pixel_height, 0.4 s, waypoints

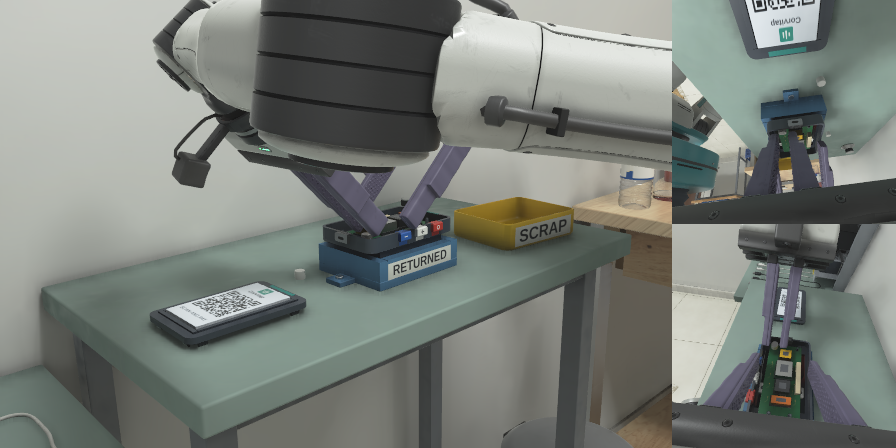R 51 184 753, -55 69 -47, -65 1 76, 73. L 26 185 708, 54 71 46, -65 0 76, 16. Base. Camera 257, -1 26 97, 100 3 0

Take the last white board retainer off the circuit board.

R385215063502500499501 L363224065500500500484 B500500500
